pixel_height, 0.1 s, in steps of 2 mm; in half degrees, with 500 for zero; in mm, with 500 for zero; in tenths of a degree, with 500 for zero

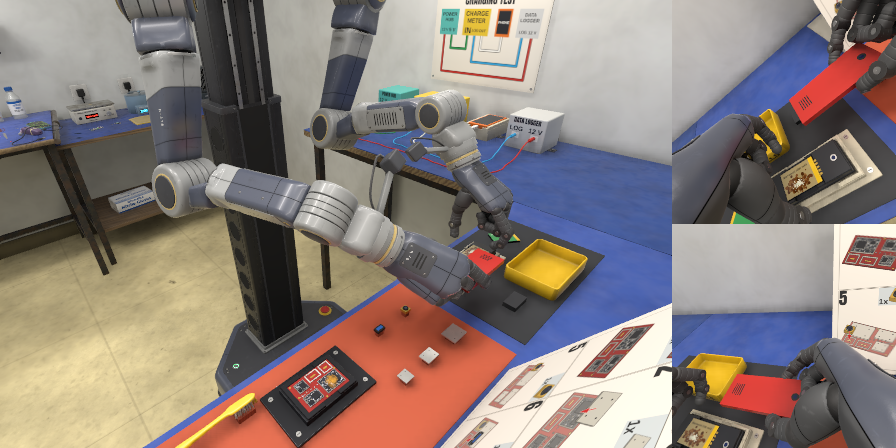R 179 365 455, 57 65 50, 67 0 -75, 25, tips 14 22 124, 15 78 125, 6 45 63, -10 43 56, -22 42 51. L 241 389 579, 0 100 0, -66 0 75, 43, tips 15 -4 125, 16 -80 114, 6 -43 74, -9 -41 66, -21 -39 59. Base. Camera 1248, -2 51 86, 100 3 0

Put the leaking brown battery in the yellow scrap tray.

R462272441500500500485t502513497i501487498m500500500r500500500l501499501 L475241427500500500495t500497495i501505494m500500500r500500499l500500500 B500500500
